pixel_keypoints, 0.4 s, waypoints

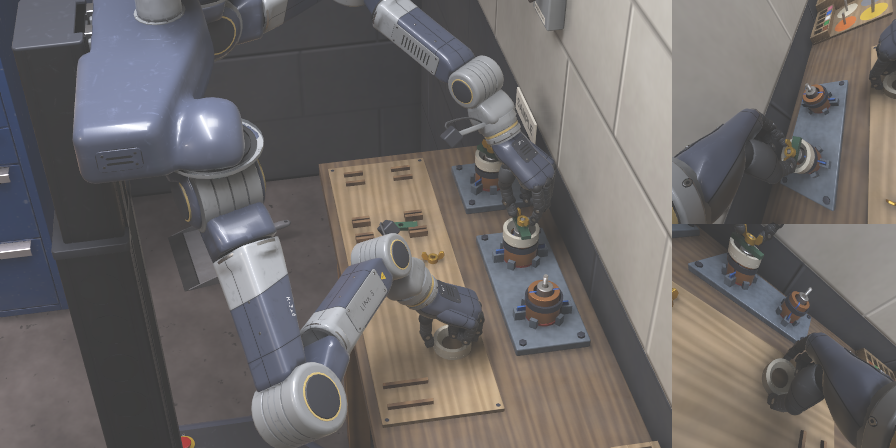R 183 178 1763, 4 73 68, 99 -12 8, 37, tips 15 11 124, 14 81 125, 6 45 65, -10 42 57, -21 41 52. L 309 -16 1854, 5 76 64, -75 -40 53, 11, tips 16 -28 124, 15 -65 125, 6 -43 75, -10 -40 66, -21 -39 60. Base. Camera 1299, -5 -76 -64

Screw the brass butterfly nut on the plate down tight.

R617588500601669500628664500t500508499i502493500m500500500r500499501l501499501 L687398499681479499687489500t500490498i501509498m500500497r500500497l501500497 B500500500
